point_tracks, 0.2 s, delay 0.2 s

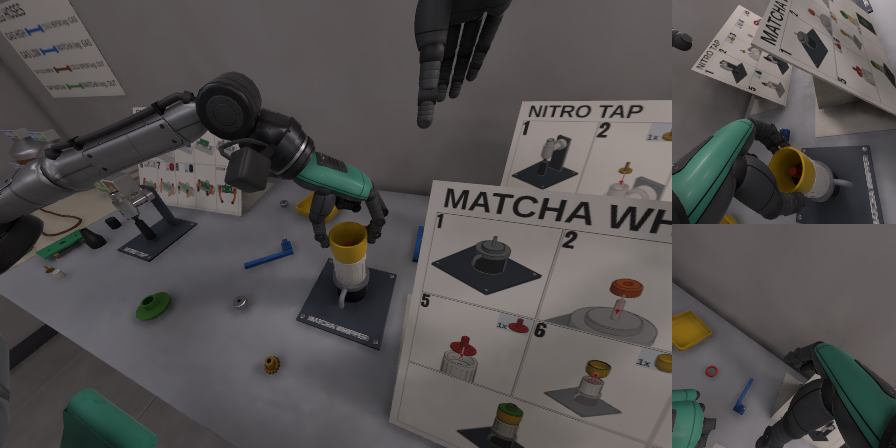R 113 -148 271, 9 76 64, 36 -62 69, 96, tips 15 -12 123, 21 106 124, 4 106 125, -13 107 122, -28 104 102. L 21 19 345, 10 75 65, -98 18 -6, 53, tips 15 -10 124, 24 -78 125, 6 -78 125, -10 -43 56, -22 -42 51. Base. Head 22 27. Camera 1202, -9 -76 -64
0: (453.3, -53.2, 0.194)
1: (424.6, 114.8, 0.231)
2: (431.8, 90.5, 0.311)
3: (0.015, -0.012, 0.123)
4: (0.021, 0.106, 0.124)
5: (0.004, 0.106, 0.125)
6: (-0.013, 0.107, 0.122)
7: (-0.028, 0.104, 0.102)
10: (342.8, 162.9, 0.267)
11: (325.1, 239.5, 0.343)
12: (371.6, 230.8, 0.348)
13: (0.015, -0.010, 0.124)
14: (0.024, -0.078, 0.125)
15: (0.006, -0.078, 0.125)
16: (-0.010, -0.043, 0.056)
17: (-0.022, -0.042, 0.051)
base: (0.000, 0.000, 0.000)
head: (0.383, 0.470)

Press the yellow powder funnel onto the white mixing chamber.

0: (453.1, -54.0, 0.194)
1: (424.5, 114.4, 0.230)
2: (431.7, 90.2, 0.311)
10: (343.0, 164.4, 0.269)
11: (321.9, 240.9, 0.344)
12: (374.8, 231.1, 0.350)
13: (0.015, -0.003, 0.124)
14: (0.024, -0.086, 0.125)
15: (0.006, -0.086, 0.125)
16: (-0.010, -0.042, 0.058)
17: (-0.022, -0.041, 0.052)
